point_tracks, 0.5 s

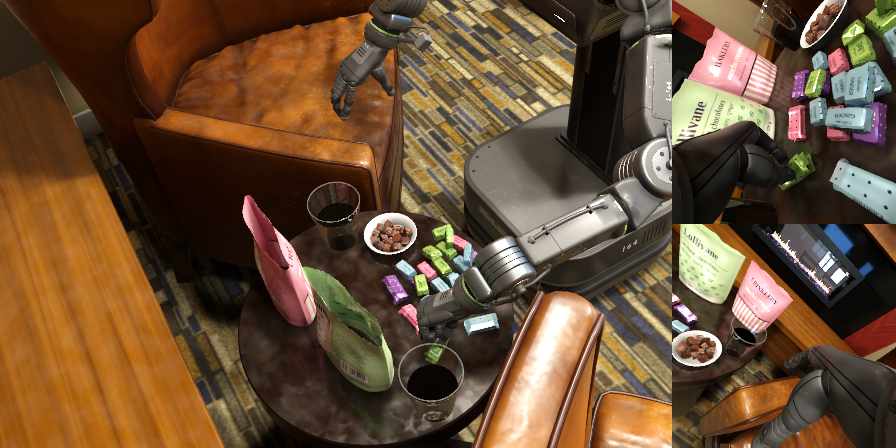R 56 -219 1387, 15 63 76, -87 44 -20, 81, tips 13 -10 103, 18 89 104, 3 90 105, -11 90 102, -24 88 86. L 165 189 1243, 5 84 54, 94 15 -31, 0, tips 12 -35 105, 14 -48 106, 5 -37 56, -8 -35 50, -18 -34 45. Camera 1702, -15 -63 -76
0: (357.6, 48.4, 1.295)
1: (389.8, 90.5, 1.397)
2: (341.6, 113.4, 1.377)
3: (0.013, -0.010, 0.103)
4: (0.018, 0.089, 0.104)
5: (0.003, 0.090, 0.105)
6: (-0.011, 0.090, 0.102)
7: (-0.024, 0.088, 0.086)
10: (439.1, 280.4, 1.178)
11: (443.2, 340.7, 1.240)
12: (431.0, 338.4, 1.246)
13: (0.012, -0.035, 0.105)
14: (0.014, -0.048, 0.106)
15: (0.005, -0.037, 0.056)
16: (-0.008, -0.035, 0.050)
17: (-0.018, -0.034, 0.045)

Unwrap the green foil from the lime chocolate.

0: (357.7, 48.1, 1.295)
1: (389.9, 90.3, 1.397)
2: (341.6, 113.2, 1.377)
10: (438.6, 276.4, 1.164)
11: (449.4, 336.5, 1.226)
12: (436.8, 337.2, 1.229)
13: (0.013, -0.043, 0.102)
14: (0.015, -0.039, 0.103)
16: (-0.008, -0.036, 0.049)
